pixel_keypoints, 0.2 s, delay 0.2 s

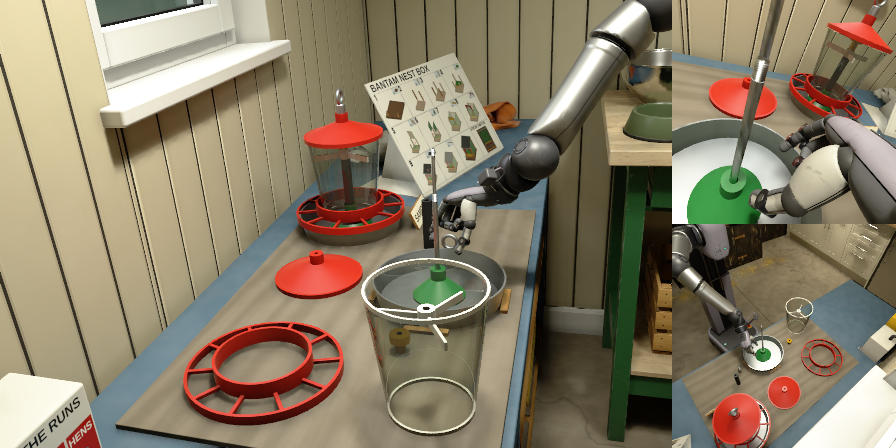R 185 29 1102, -34 93 14, -54 -32 78, 33, tips 13 8 104, 13 70 105, 5 37 62, -8 34 56. Base. Camera 569, -10 -92 -39

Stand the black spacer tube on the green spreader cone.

R638374569613471576601454582t500500500i500500500m500500500r500500500
